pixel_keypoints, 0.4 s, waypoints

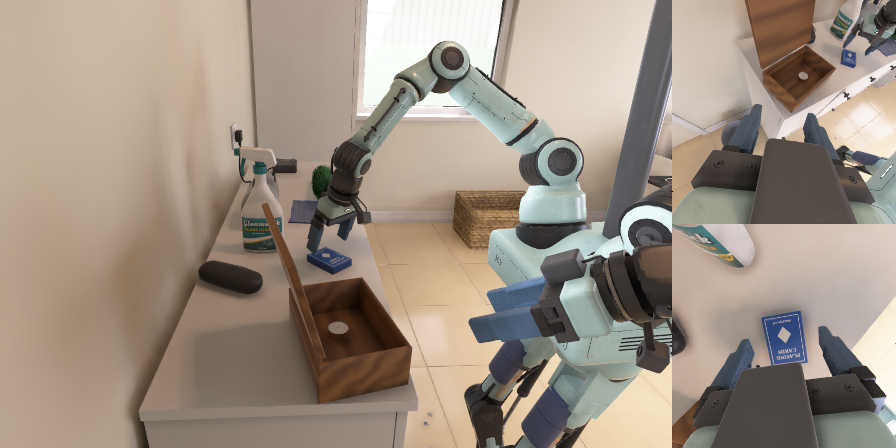R -19 38 1017, -24 78 57, 69 -27 67, 94. L 187 107 501, -69 33 65, 57 -32 76, 61. Camera 503, 2 -92 -40

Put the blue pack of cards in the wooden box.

R506485504476555504509533503 L764599500
